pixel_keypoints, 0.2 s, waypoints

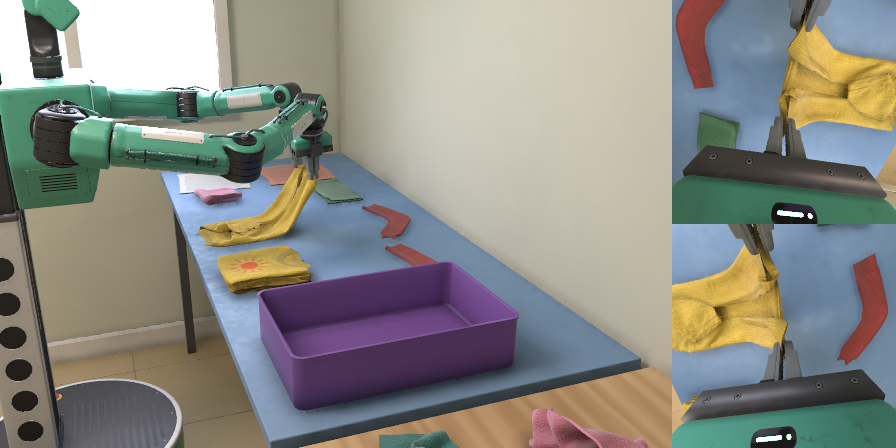R -66 -142 2047, 3 87 48, 92 -21 32, 4. L -118 -185 2161, 13 96 24, -92 21 -33, 6. Base. Camera 740, -2 -94 -34

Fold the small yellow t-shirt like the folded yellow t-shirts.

R457369491455429490465425492 L440351491440412491451409492 B500500500
